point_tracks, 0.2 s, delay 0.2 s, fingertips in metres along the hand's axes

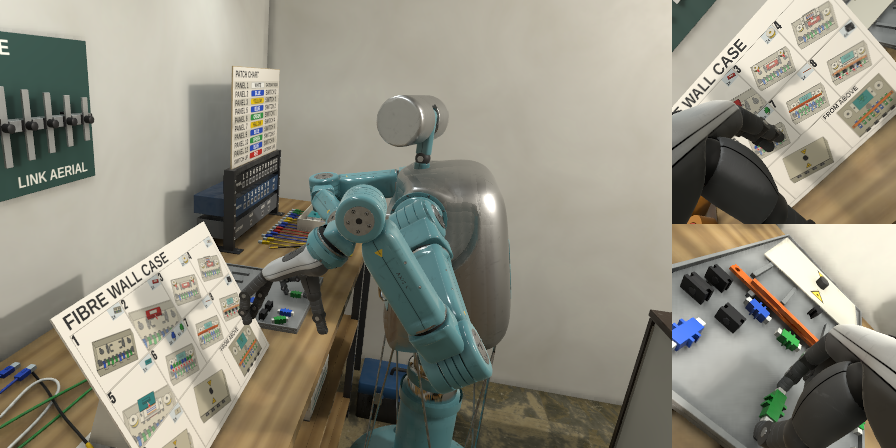R -104 177 1241, -8 95 30, -98 -13 14, 21, tips 15 22 124, 15 71 125, 6 44 67. L -79 151 745, -8 95 30, 97 14 -18, 96, tips 15 12 123, 21 -106 124, 4 -106 125. Base. Camera 574, 8 -95 -30
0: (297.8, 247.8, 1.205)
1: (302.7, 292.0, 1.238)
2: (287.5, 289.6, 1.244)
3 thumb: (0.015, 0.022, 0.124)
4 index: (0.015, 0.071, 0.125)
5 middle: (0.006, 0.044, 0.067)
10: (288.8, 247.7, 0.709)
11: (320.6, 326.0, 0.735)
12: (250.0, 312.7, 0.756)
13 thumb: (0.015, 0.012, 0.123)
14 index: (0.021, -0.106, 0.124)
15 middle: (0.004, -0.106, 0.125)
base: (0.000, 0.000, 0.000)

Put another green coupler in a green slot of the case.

0: (298.6, 238.0, 1.202)
1: (300.8, 282.1, 1.236)
2: (290.9, 280.7, 1.239)
3 thumb: (0.016, 0.034, 0.121)
4 index: (0.016, 0.058, 0.122)
5 middle: (0.006, 0.044, 0.063)
10: (288.7, 247.9, 0.709)
11: (320.5, 326.2, 0.735)
12: (250.0, 312.9, 0.756)
